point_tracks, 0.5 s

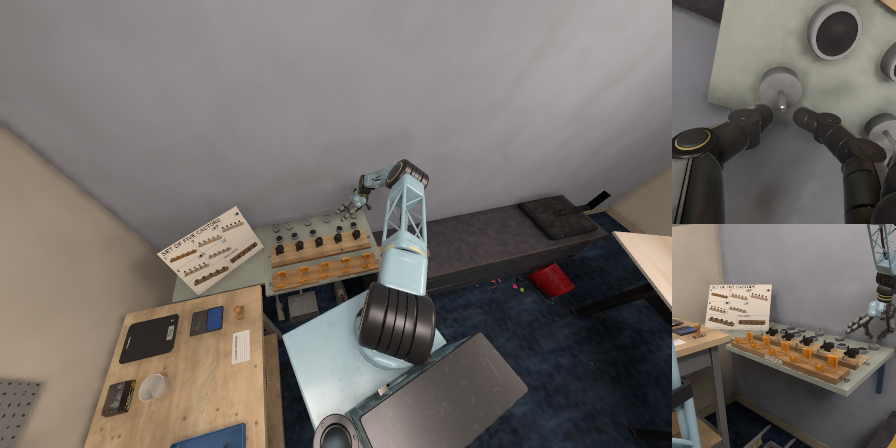R 122 -91 1482, -20 51 84, -81 39 -43, 17, tips 0 -22 176, 30 122 159, 0 19 178, -30 122 159. Base. Camera 2049, 0 -61 -79
0: (358.7, 198.3, 1.382)
1: (355.6, 208.2, 1.490)
2: (351.2, 210.2, 1.474)
3: (0.000, -0.022, 0.176)
4: (0.030, 0.122, 0.159)
5: (0.000, 0.019, 0.178)
6: (-0.030, 0.122, 0.159)
base: (0.000, 0.000, 0.000)

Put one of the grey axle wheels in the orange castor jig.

0: (358.4, 200.1, 1.393)
1: (354.4, 210.2, 1.498)
2: (352.1, 211.3, 1.490)
3: (0.000, -0.012, 0.176)
4: (0.030, 0.125, 0.157)
5: (0.000, 0.011, 0.178)
6: (-0.030, 0.125, 0.157)
base: (0.000, 0.000, -0.001)
